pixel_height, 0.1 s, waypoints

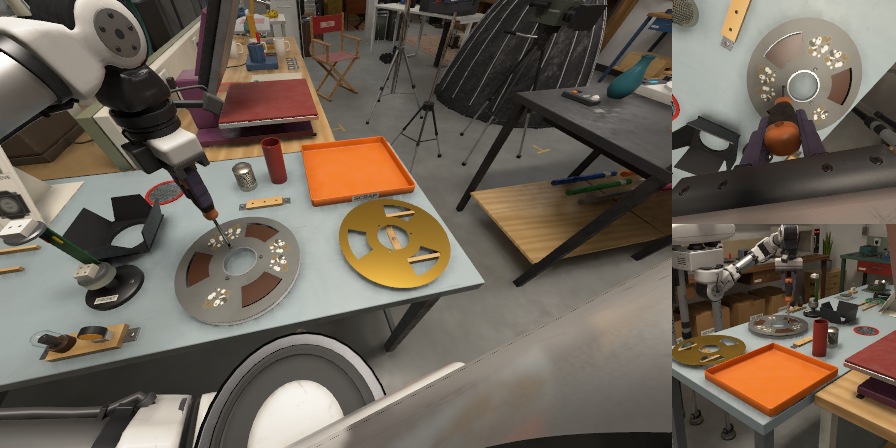R -247 268 297, -1 100 0, 83 1 -56, 31. Base. Camera 453, 0 76 65, 100 0 0

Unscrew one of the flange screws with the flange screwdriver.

R197195183501394499490 B501500500
